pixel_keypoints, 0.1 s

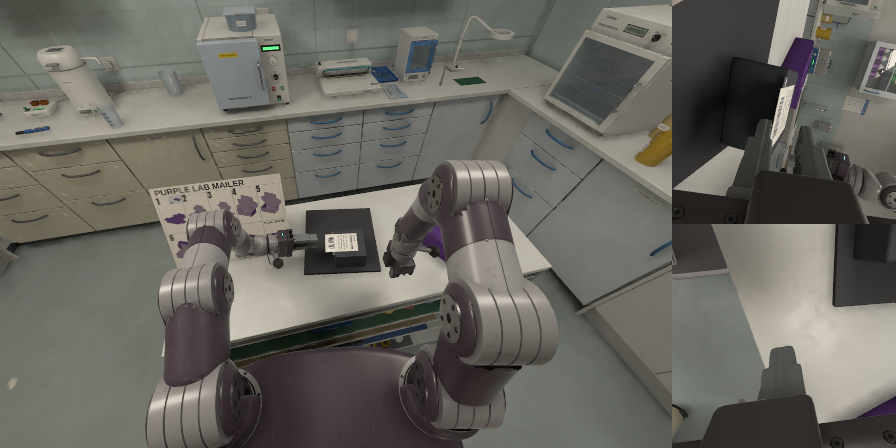R 183 155 793, 0 63 78, -16 -77 62, 0. L -80 59 885, 94 -7 33, 21 -65 -73, 24. Base. Camera 829, 0 -63 -77

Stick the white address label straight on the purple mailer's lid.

R564542501559578497556566504 L450537530484522514483532516 B500500500
